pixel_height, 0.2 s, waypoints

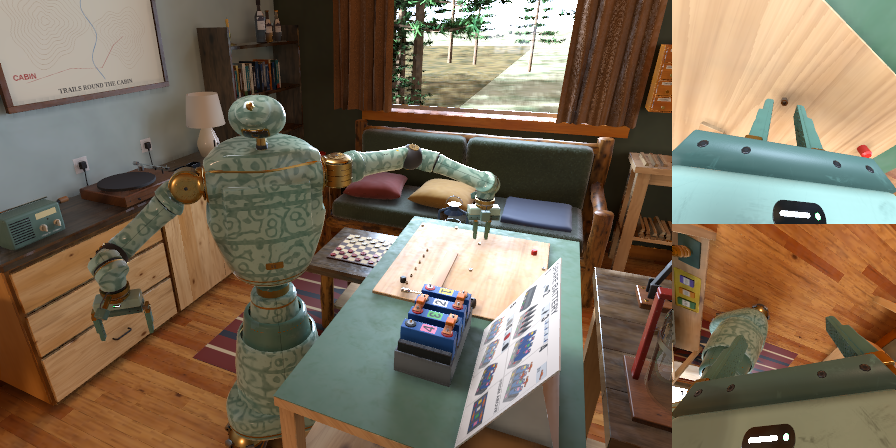R -580 753 985, -3 100 9, -97 0 -25, 110. L 531 752 1529, 0 100 -1, 100 0 -9, 30. Base. Camera 802, -1 41 91, 100 2 0

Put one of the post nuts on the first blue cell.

R126330049 L479235047500515500500 B500500500
